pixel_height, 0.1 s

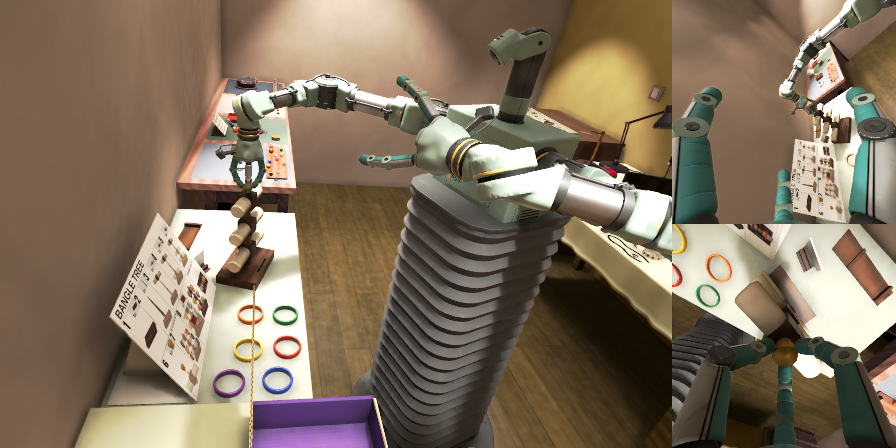R -202 575 1191, 0 100 0, -19 0 98, 27, tips 0 -20 146, 18 13 147, -18 12 146. L 140 221 742, -47 7 88, 82 40 41, 142, tips 0 82 147, 71 -41 147, -71 -41 147. Base. Camera 890, 6 49 87, 99 -11 0

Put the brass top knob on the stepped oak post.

R247185314500500500506t500496500i504502500m496502500 L400129669500500500500 B500500500
